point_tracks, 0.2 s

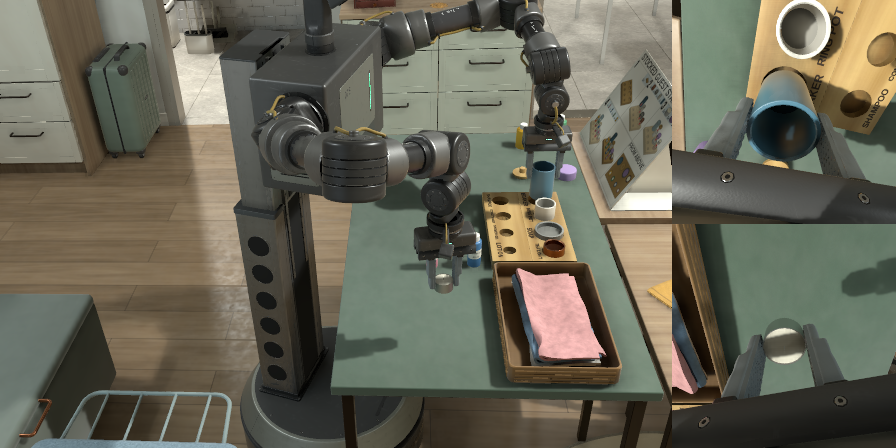R 213 111 1470, 6 83 56, -99 13 -8, 37. L 521 -129 1869, 6 82 56, -100 2 9, 58. Base. Camera 1081, -6 -83 -56
0: (444.0, 229.2, 1.402)
1: (456.8, 277.2, 1.472)
2: (428.7, 281.0, 1.468)
10: (546.9, 128.8, 1.802)
11: (526.4, 172.0, 1.873)
12: (557.9, 171.3, 1.866)
base: (0.000, 0.000, 0.000)

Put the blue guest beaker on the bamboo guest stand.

0: (443.9, 229.1, 1.402)
1: (456.0, 277.2, 1.472)
2: (429.2, 280.8, 1.468)
10: (546.0, 132.2, 1.807)
11: (526.8, 175.1, 1.878)
12: (556.2, 174.4, 1.872)
